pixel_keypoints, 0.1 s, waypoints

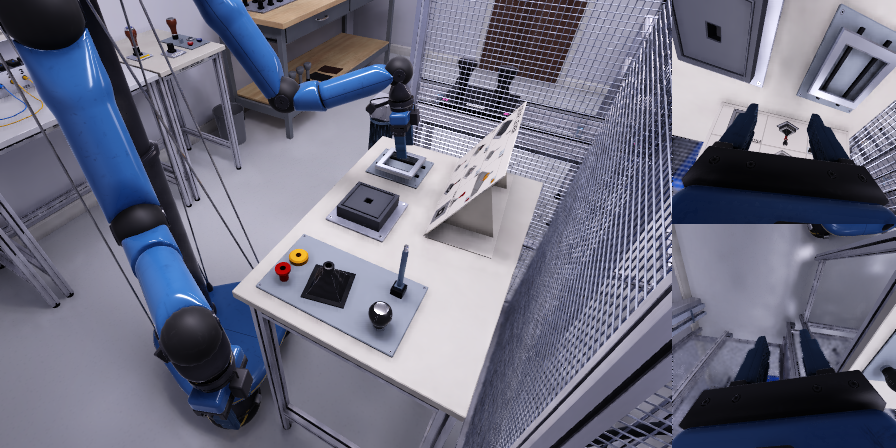R -169 308 658, 8 73 68, 17 -68 71, 44. L 206 -228 1160, 18 78 60, 37 -62 69, 70. Base. Camera 786, 0 -73 -68

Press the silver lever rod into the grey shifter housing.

R404681543419760539428707537 L562326547572370538564391541 B500500500
